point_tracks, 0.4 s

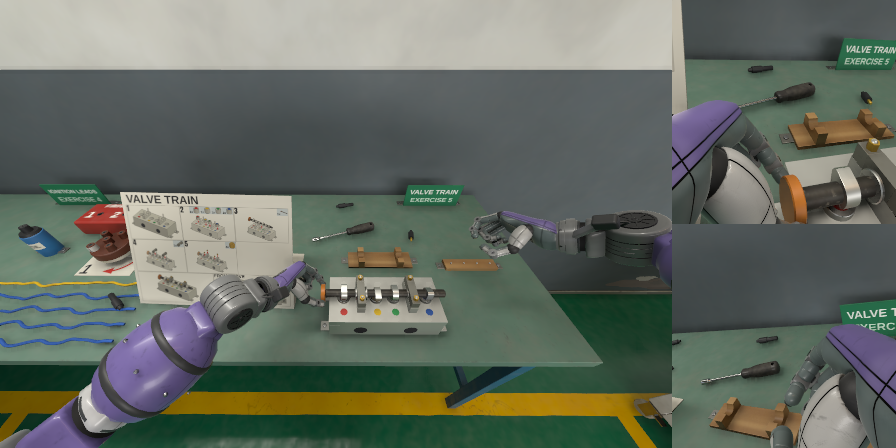R 313 45 505, -76 52 39, -8 -67 74, 10, tips 17 29 107, 18 65 108, 7 44 74, -10 40 66. L -36 161 535, 64 57 52, 0 67 -74, 22, tips 15 -20 124, 15 -71 125, 6 -43 69, -10 -40 61. Base. Head 0 42. Camera 575, 0 -74 -67
0: (532.5, 214.7, 0.458)
1: (477.4, 248.0, 0.494)
2: (470.3, 238.3, 0.516)
3: (0.017, 0.029, 0.107)
4: (0.018, 0.065, 0.108)
5: (0.007, 0.044, 0.074)
6: (-0.010, 0.040, 0.066)
10: (281.6, 267.1, 0.473)
11: (319.4, 298.8, 0.519)
12: (320.3, 282.9, 0.550)
13: (0.015, -0.020, 0.124)
14: (0.015, -0.071, 0.125)
15: (0.006, -0.043, 0.069)
16: (-0.010, -0.040, 0.061)
base: (0.000, 0.000, 0.000)
head: (-0.001, 0.739)

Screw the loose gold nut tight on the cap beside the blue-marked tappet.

0: (532.6, 214.7, 0.458)
1: (477.5, 248.1, 0.494)
2: (470.3, 238.3, 0.516)
3: (0.016, 0.029, 0.107)
10: (281.0, 270.0, 0.467)
11: (319.6, 296.5, 0.524)
12: (320.1, 285.8, 0.543)
13: (0.016, -0.031, 0.122)
14: (0.017, -0.058, 0.122)
15: (0.006, -0.043, 0.065)
16: (-0.010, -0.041, 0.057)
head: (-0.002, 0.738)
